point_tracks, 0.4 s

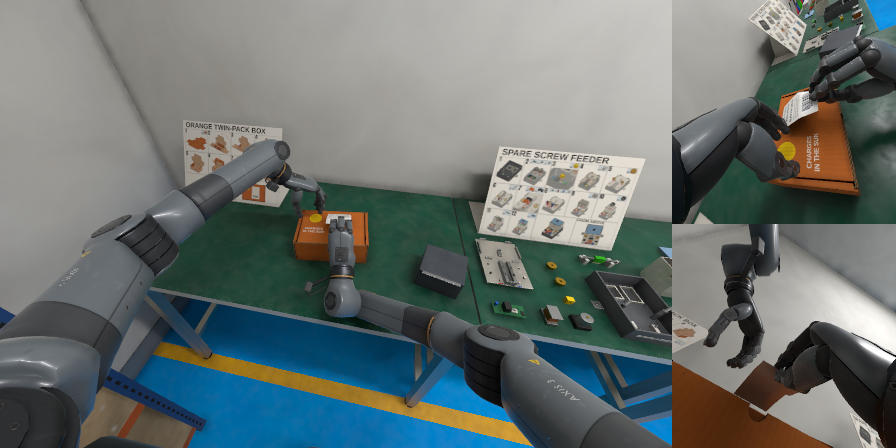R 3 1 732, 3 -55 84, 1 -84 -55, 0, tips 17 40 123, 24 52 125, 6 52 125, -13 47 120. L -82 -41 780, 6 78 63, -92 29 -28, 45, tips 17 -16 124, 26 -77 125, 6 -78 125, -15 -78 121. Base. Head 9 43. Camera 1442, 0 -73 -68
0: (335.0, 249.4, 0.631)
1: (336.1, 226.2, 0.737)
2: (336.2, 220.5, 0.726)
3: (0.017, 0.040, 0.123)
4: (0.024, 0.052, 0.125)
5: (0.006, 0.052, 0.125)
6: (-0.013, 0.047, 0.120)
10: (303.6, 175.3, 0.705)
11: (298.9, 212.7, 0.771)
12: (318.5, 207.0, 0.789)
13: (0.017, -0.016, 0.124)
14: (0.026, -0.077, 0.125)
15: (0.006, -0.078, 0.125)
16: (-0.015, -0.078, 0.121)
base: (0.000, 0.000, 0.000)
head: (0.159, 0.750)

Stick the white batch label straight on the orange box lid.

0: (335.0, 250.5, 0.633)
1: (336.1, 228.2, 0.740)
2: (336.2, 222.5, 0.730)
3: (0.018, 0.054, 0.118)
4: (0.023, 0.043, 0.121)
5: (0.006, 0.047, 0.122)
10: (310.5, 177.0, 0.705)
11: (304.7, 213.8, 0.772)
12: (324.2, 208.4, 0.790)
14: (0.026, -0.078, 0.125)
16: (-0.016, -0.078, 0.121)
head: (0.162, 0.749)
